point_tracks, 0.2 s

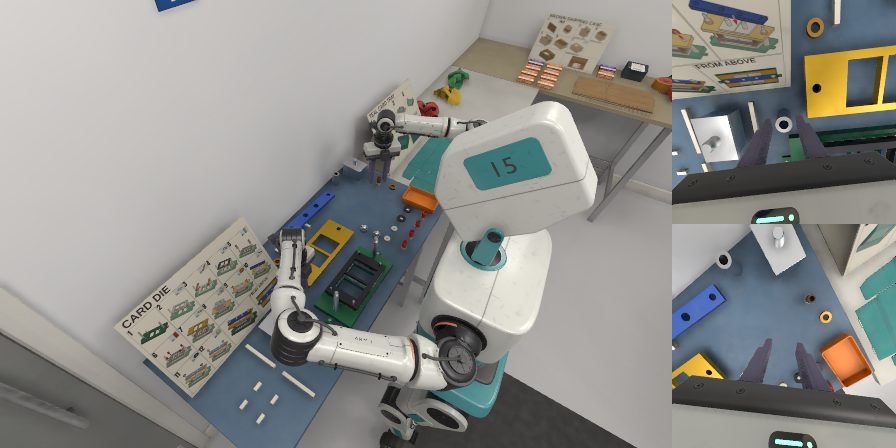R 165 -179 1353, -2 66 75, 97 -17 17, 44. L -117 212 1082, -2 66 75, 52 -63 57, 44. Base. Camera 1896, 2 -66 -75
0: (380.2, 153.2, 1.263)
1: (369.0, 179.1, 1.348)
2: (384.3, 176.7, 1.359)
10: (295.4, 268.4, 0.992)
11: (303.9, 282.3, 1.100)
12: (292.2, 297.4, 1.063)
base: (0.000, 0.000, 0.000)

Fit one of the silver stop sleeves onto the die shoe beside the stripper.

0: (380.2, 153.3, 1.263)
1: (368.9, 179.1, 1.347)
2: (384.3, 176.7, 1.359)
10: (295.8, 271.0, 1.001)
11: (304.2, 284.4, 1.110)
12: (292.5, 299.5, 1.073)
